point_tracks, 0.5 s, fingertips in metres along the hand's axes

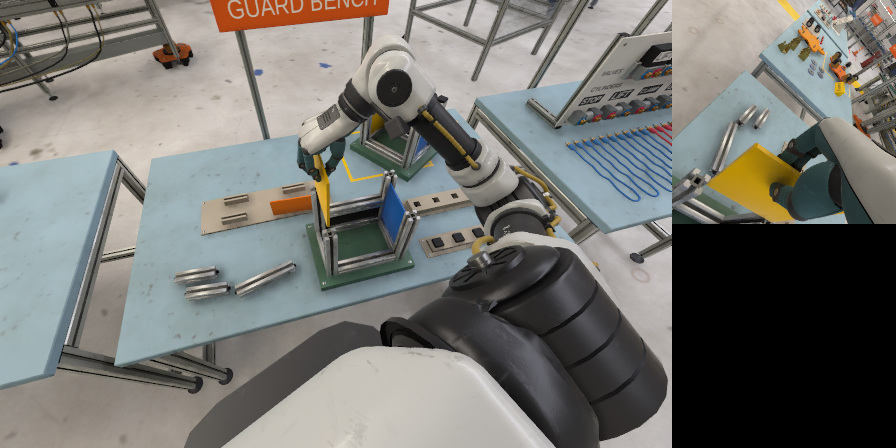R -29 -103 545, -6 51 86, -97 19 -18, 1, tips 15 38 124, 23 54 125, 6 54 125, -10 43 57, -21 39 54. Base. Head -35 55. Camera 766, 0 -57 -82
0: (321.4, 122.6, 0.442)
1: (325.5, 171.1, 0.547)
2: (315.3, 172.7, 0.543)
3 thumb: (0.015, 0.038, 0.124)
4 index: (0.023, 0.054, 0.125)
5 middle: (0.006, 0.054, 0.125)
6 ring: (-0.010, 0.043, 0.057)
7 little: (-0.021, 0.039, 0.054)
base: (0.000, 0.000, 0.000)
head: (-0.609, 0.959)

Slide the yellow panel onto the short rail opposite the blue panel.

0: (323.1, 131.5, 0.452)
1: (326.2, 177.3, 0.558)
2: (316.7, 178.9, 0.554)
3 thumb: (0.017, 0.056, 0.117)
4 index: (0.021, 0.045, 0.122)
5 middle: (0.006, 0.047, 0.122)
6 ring: (-0.010, 0.043, 0.056)
7 little: (-0.020, 0.039, 0.054)
head: (-0.608, 0.959)
